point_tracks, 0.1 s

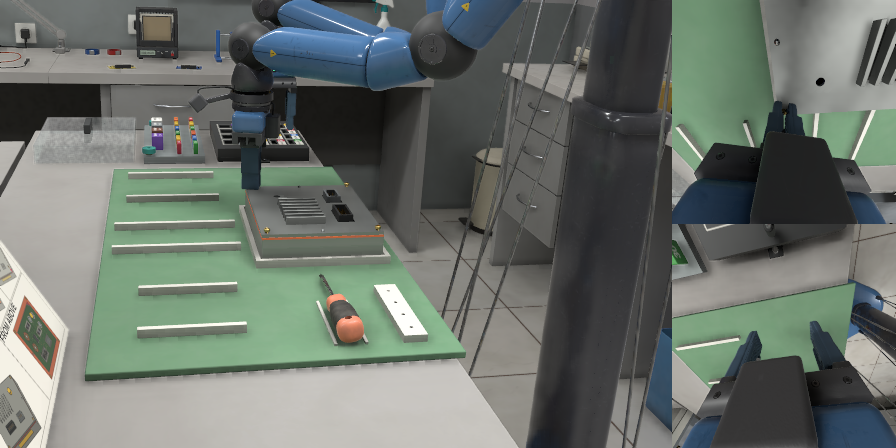R -132 -200 1641, -5 94 34, 98 -2 21, 71. L -143 -73 1399, -4 94 34, -6 34 -94, 8. Base. Camera 1342, 5 -94 -34
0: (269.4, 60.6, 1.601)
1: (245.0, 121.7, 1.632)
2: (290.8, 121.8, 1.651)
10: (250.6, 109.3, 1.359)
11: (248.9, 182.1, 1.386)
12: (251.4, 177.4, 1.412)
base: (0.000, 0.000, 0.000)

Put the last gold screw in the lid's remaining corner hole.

0: (269.1, 60.7, 1.600)
1: (244.7, 121.8, 1.632)
2: (290.5, 121.9, 1.651)
10: (250.6, 109.5, 1.359)
11: (248.9, 181.5, 1.390)
12: (250.7, 178.1, 1.409)
